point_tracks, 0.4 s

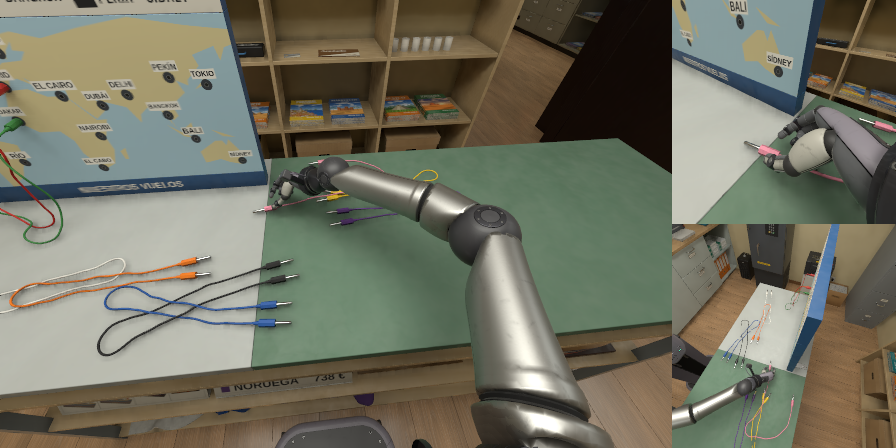R -157 -62 662, -65 64 41, -31 -71 63, 16, tips 12 19 104, 13 60 106, 6 37 62, -8 33 55. Base. Head -6 49. Camera 492, 0 -66 -75
0: (301.2, 163.5, 0.613)
1: (273.8, 203.3, 0.650)
2: (271.5, 193.9, 0.673)
3: (0.012, 0.019, 0.104)
4: (0.013, 0.060, 0.106)
5: (0.006, 0.037, 0.062)
6: (-0.008, 0.033, 0.055)
base: (0.000, 0.000, 0.000)
head: (-0.100, 0.850)

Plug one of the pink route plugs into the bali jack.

0: (299.9, 172.2, 0.631)
1: (273.1, 209.4, 0.671)
2: (271.4, 201.9, 0.689)
3: (0.013, 0.025, 0.103)
4: (0.013, 0.053, 0.105)
5: (0.005, 0.037, 0.063)
